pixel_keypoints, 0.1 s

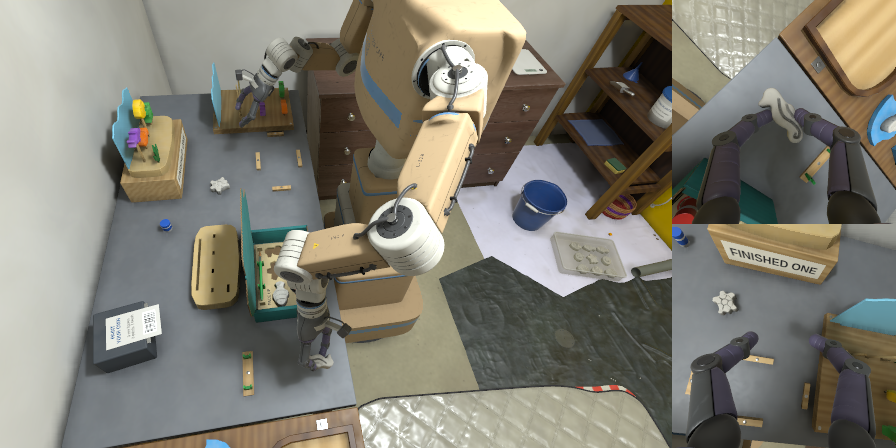R -299 -345 1181, -63 55 55, -29 -82 49, 60, tips 0 -39 146, 0 38 147. L -41 298 833, 4 86 51, -49 46 -74, 23, tips 0 19 146, 0 -20 146. Base. Camera 926, 7 -60 -80

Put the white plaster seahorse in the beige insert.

R424293500407350498402322502t500500500i500500500 L476636495476700507480684496t500489496i500515494 B500500500
